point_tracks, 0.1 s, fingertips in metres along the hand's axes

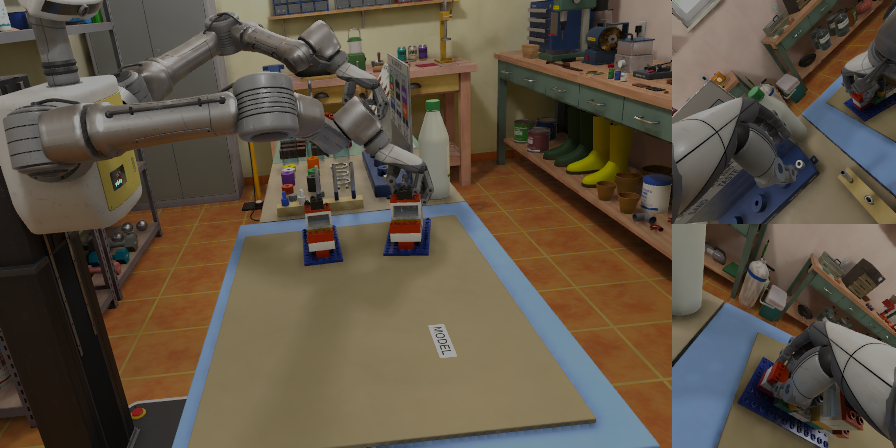R 172 -53 1287, 9 92 38, 98 -1 -21, 25, tips 15 29 134, 26 71 135, 7 71 135, -11 47 60. L 77 -277 1447, 9 92 37, -98 2 19, 44, tips 14 -21 134, 26 -81 135, 7 -81 135, -11 -44 71. Base. Camera 520, -9 -92 -37
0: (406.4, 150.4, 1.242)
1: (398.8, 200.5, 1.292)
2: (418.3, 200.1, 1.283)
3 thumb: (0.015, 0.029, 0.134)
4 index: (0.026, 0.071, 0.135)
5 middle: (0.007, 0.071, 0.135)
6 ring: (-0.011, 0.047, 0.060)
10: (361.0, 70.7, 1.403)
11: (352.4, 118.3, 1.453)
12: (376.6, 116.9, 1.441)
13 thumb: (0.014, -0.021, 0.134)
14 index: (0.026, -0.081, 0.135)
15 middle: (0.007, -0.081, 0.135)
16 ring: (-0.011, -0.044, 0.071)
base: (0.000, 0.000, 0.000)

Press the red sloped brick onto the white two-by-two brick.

0: (406.4, 152.9, 1.245)
1: (402.1, 202.8, 1.293)
2: (415.0, 202.5, 1.287)
3 thumb: (0.017, 0.066, 0.119)
4 index: (0.023, 0.050, 0.128)
5 middle: (0.006, 0.052, 0.127)
6 ring: (-0.011, 0.046, 0.060)
10: (361.0, 70.7, 1.403)
11: (352.5, 118.3, 1.454)
12: (376.6, 116.8, 1.441)
13 thumb: (0.013, -0.020, 0.134)
